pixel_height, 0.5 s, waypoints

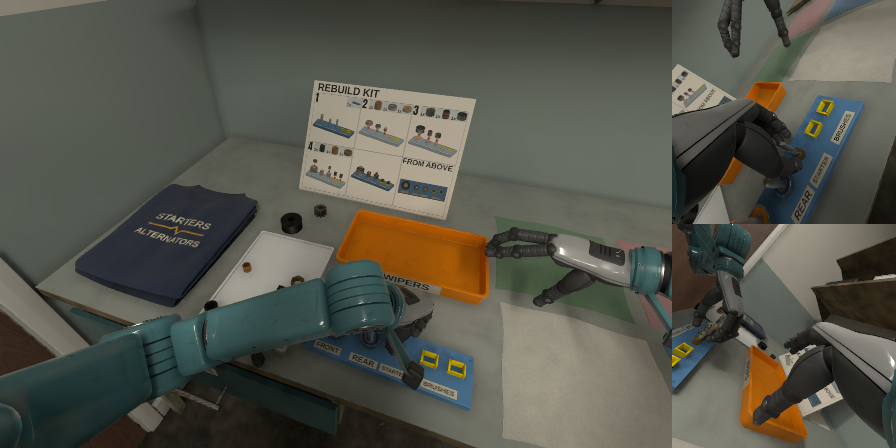R 295 405 336, -49 82 31, -69 -57 44, 96, tips 15 -12 123, 21 106 124, 4 106 125. L 112 486 270, 1 100 0, -72 0 -69, 36, tips 15 -22 124, 21 -72 126, 4 -72 125. Base. Head 20 41. Camera 544, 0 66 75, 100 0 0

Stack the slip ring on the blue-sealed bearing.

R516274139500500500500t500500500i500500500 L381311119500500501501t500500500i500500500m500500500 B500500500
